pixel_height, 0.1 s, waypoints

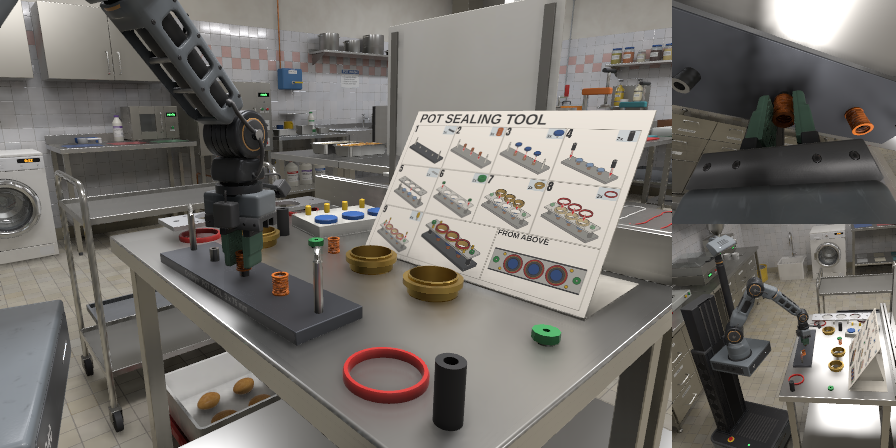R -148 222 682, 0 100 -1, 93 0 -36, 23. Base. Camera 273, 0 24 97, 100 1 0

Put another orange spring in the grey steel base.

R243260043500500500490
